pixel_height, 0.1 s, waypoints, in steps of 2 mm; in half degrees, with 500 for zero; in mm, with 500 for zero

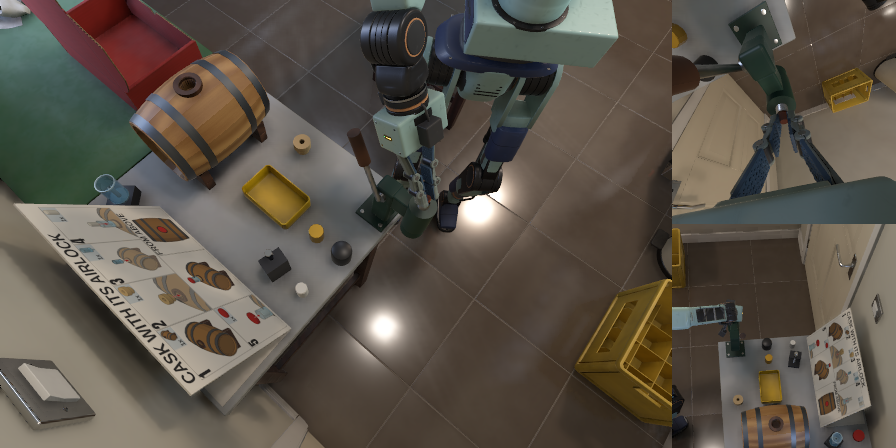R 163 617 308, 31 88 -37, 77 0 64, 13. Camera 1610, 0 93 37, 100 0 0

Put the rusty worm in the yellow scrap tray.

R430181517500500501494
